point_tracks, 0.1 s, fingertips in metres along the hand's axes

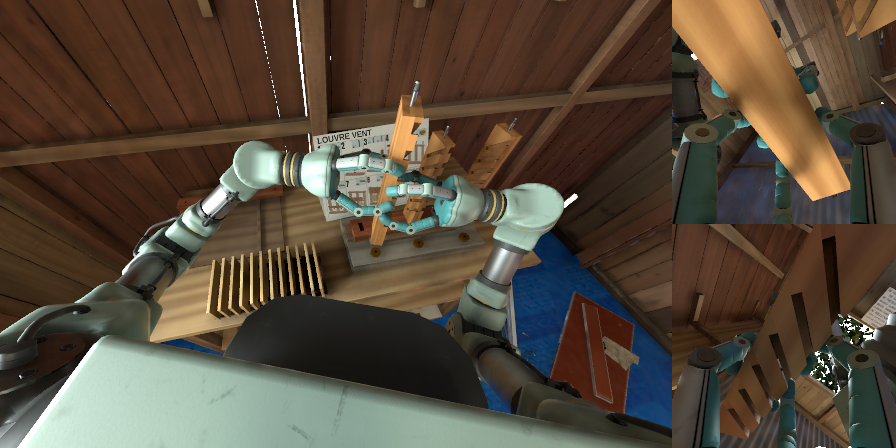R 104 -53 415, -99 -13 10, -16 78 -60, 71, tips 0 -44 150, 36 26 149, -34 27 148. L 91 -76 382, 99 13 -10, 16 -78 60, 76, tips 0 48 150, 38 -24 147, -38 -24 147. Base. Camera 668, 0 -61 -80
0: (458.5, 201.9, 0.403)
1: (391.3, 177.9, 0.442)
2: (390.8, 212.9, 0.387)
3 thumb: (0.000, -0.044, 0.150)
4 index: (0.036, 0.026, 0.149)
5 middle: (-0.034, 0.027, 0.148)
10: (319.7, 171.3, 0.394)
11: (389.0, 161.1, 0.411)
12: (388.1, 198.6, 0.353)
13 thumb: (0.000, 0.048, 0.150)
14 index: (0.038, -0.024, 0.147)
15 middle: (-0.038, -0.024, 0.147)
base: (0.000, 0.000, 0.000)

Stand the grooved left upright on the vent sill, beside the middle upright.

0: (458.2, 201.9, 0.403)
1: (390.9, 180.5, 0.438)
2: (390.5, 209.7, 0.392)
3 thumb: (0.000, -0.022, 0.146)
4 index: (0.029, 0.011, 0.147)
5 middle: (-0.030, 0.013, 0.147)
10: (319.8, 171.6, 0.394)
11: (389.2, 164.7, 0.405)
12: (388.4, 194.7, 0.359)
13 thumb: (0.000, 0.021, 0.144)
14 index: (0.025, -0.013, 0.145)
15 middle: (-0.025, -0.012, 0.145)
